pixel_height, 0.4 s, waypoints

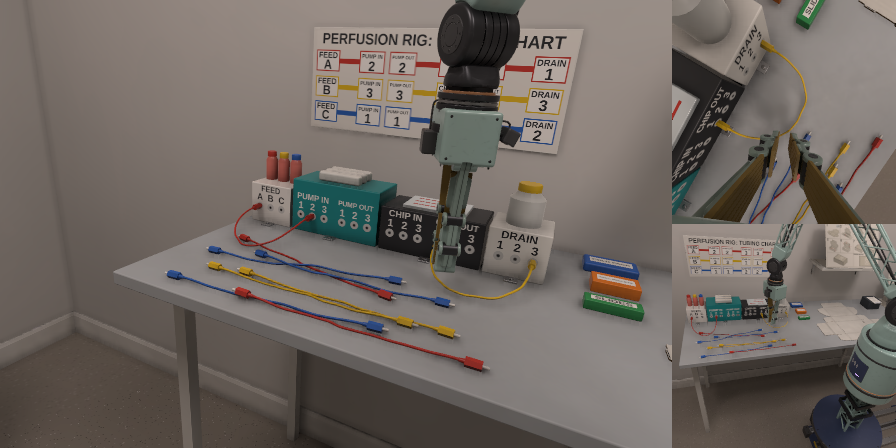R 198 275 682, 0 100 1, -7 1 -100, 19. Base. Camera 343, 2 32 95, 100 -6 0

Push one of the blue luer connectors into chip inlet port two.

R447276052499546500500 B500500500
